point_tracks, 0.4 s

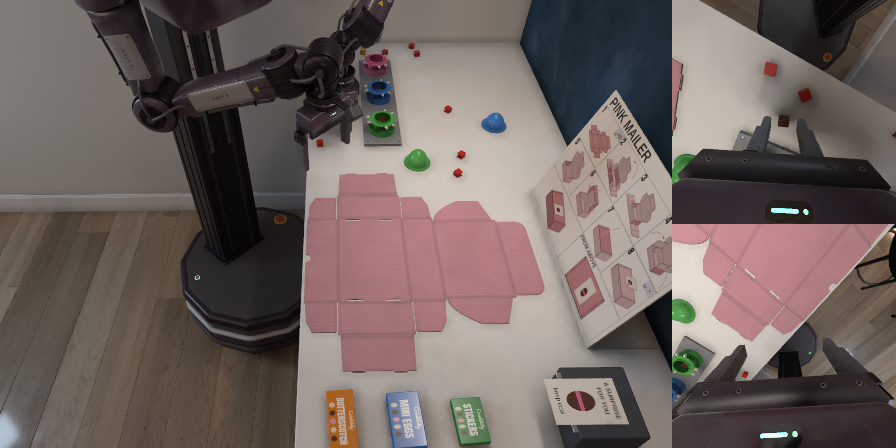R -22 -154 1084, 0 66 75, -71 53 -46, 110. L 14 -276 1376, 1 66 75, -37 -70 61, 36. Base. Camera 1698, -1 -66 -75
0: (323.2, 101.9, 0.994)
1: (346.0, 135.5, 1.114)
2: (301.6, 164.5, 1.054)
10: (340.2, 80.4, 1.286)
11: (336.1, 113.4, 1.394)
12: (344.1, 125.5, 1.359)
base: (0.000, 0.000, 0.000)

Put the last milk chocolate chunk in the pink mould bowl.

0: (323.2, 102.0, 0.994)
1: (346.0, 135.6, 1.114)
2: (301.6, 164.6, 1.054)
10: (340.1, 81.3, 1.288)
11: (336.3, 114.1, 1.395)
12: (343.7, 126.4, 1.360)
